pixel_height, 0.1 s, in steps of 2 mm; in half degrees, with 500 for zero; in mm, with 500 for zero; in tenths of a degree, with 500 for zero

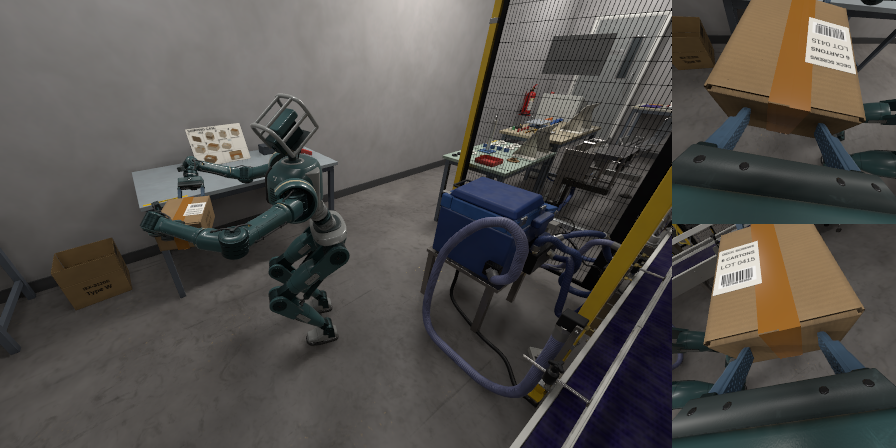R -714 609 1241, 17 66 -73, -97 0 -22, 90. L -645 610 952, -17 66 73, 97 0 23, 90. Base. Camera 1503, 0 51 86, 100 0 0

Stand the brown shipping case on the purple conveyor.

R190200449497499500499 L176229449502499501499 B500501502
